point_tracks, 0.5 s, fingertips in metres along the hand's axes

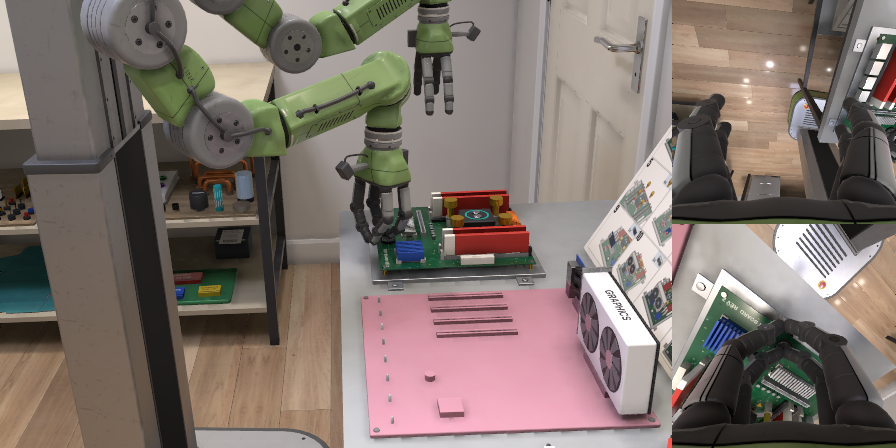R 72 14 1321, -1 93 36, -64 -29 71, 0, tips 18 -5 147, 18 7 148, -18 5 146, -18 -8 146. L 190 -248 1568, 4 91 41, 6 40 -91, 126, tips 18 74 147, 18 -74 147, -18 -74 147, -18 74 147. Base. Camera 588, -4 -91 -41
0: (381.2, 162.2, 1.277)
1: (382.8, 233.4, 1.313)
2: (374.5, 229.8, 1.328)
3 thumb: (0.018, -0.005, 0.147)
4 index: (0.018, 0.007, 0.148)
5 middle: (-0.018, 0.005, 0.146)
6 ring: (-0.018, -0.008, 0.146)
10: (432.2, 35.6, 1.520)
11: (438.3, 107.0, 1.502)
12: (425.4, 87.9, 1.635)
13 thumb: (0.018, 0.074, 0.147)
14 index: (0.018, -0.074, 0.147)
15 middle: (-0.018, -0.074, 0.147)
16 ring: (-0.018, 0.074, 0.147)
base: (0.000, 0.000, 0.000)

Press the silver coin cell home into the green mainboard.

0: (381.0, 169.5, 1.281)
1: (382.2, 240.4, 1.317)
2: (373.9, 236.8, 1.331)
3 thumb: (0.018, -0.001, 0.145)
4 index: (0.018, -0.001, 0.145)
5 middle: (-0.018, 0.001, 0.144)
6 ring: (-0.018, -0.002, 0.144)
10: (432.3, 35.6, 1.520)
11: (438.4, 107.1, 1.502)
12: (425.5, 87.9, 1.635)
